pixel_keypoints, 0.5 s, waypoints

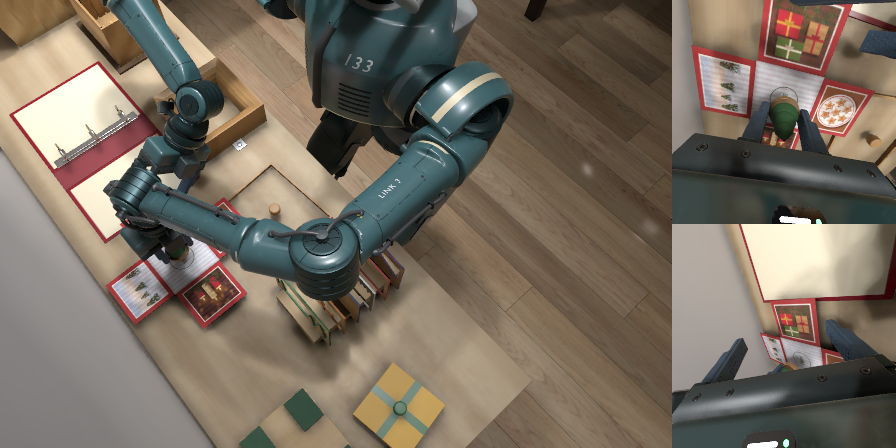R -327 -54 1027, -50 70 50, 57 -17 81, 110. L -285 43 1001, 0 42 91, 74 -61 27, 40. Base. Camera 993, -1 -41 -91

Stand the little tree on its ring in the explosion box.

R345378499291462499349448500 L324500520354527517330554519 B500500500
